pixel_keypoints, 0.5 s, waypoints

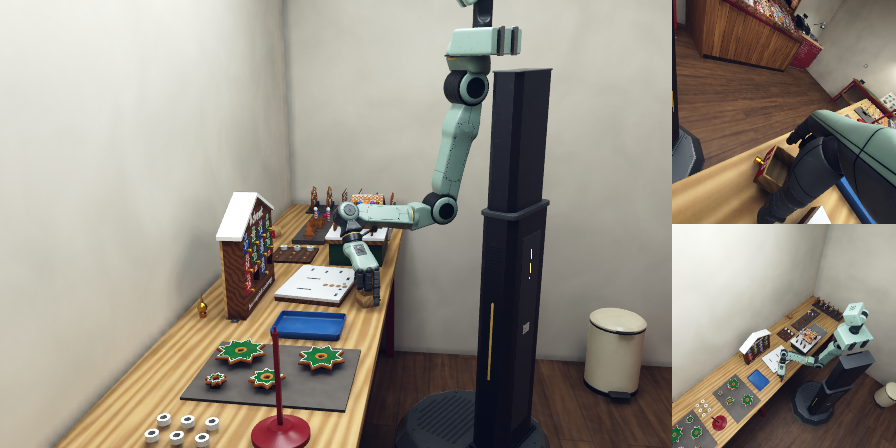R 101 218 1851, 3 96 29, 36 26 -90, 74, tips 19 -6 150, 20 121 150, 8 53 86, -13 50 74. Base. Camera 1611, -2 -96 -28

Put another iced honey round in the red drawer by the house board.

R530548500524592502538610498t500493498i500504499m500499503r500499506 B500500501
